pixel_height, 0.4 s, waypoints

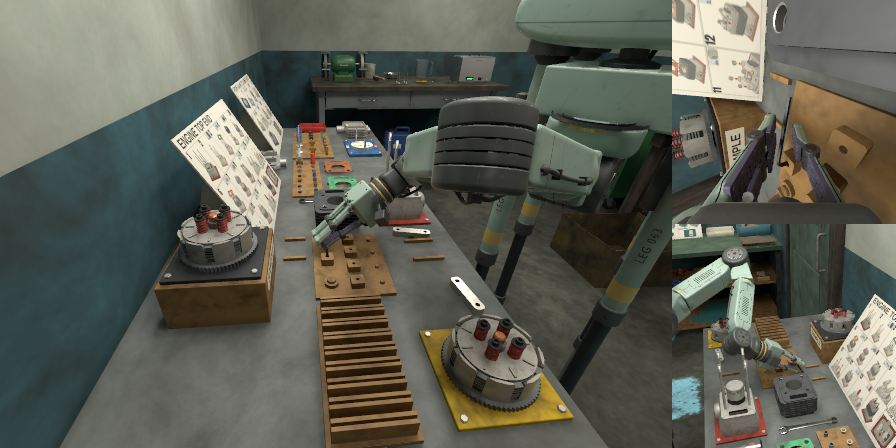R -22 394 602, -77 59 -24, 56 81 18, 20. Base. Camera 431, 0 51 86, 100 -1 0

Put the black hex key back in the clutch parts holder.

R320236041500500500500 B500500500
